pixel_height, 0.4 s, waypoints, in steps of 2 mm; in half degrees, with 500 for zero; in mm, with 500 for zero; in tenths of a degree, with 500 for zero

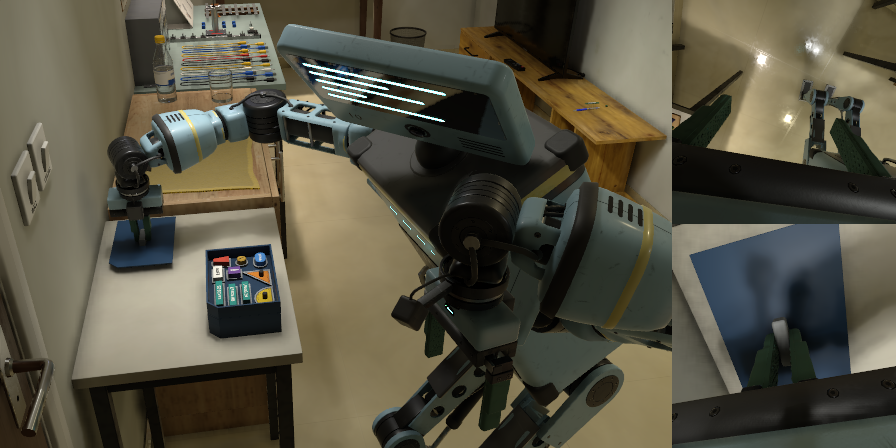R -435 829 1326, -3 99 14, 99 0 16, 13. L 139 546 569, 0 100 0, -37 0 93, 110. Base. Camera 1641, 0 52 86, 100 0 0

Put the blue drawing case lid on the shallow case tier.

R165219453500500500487 L460379548
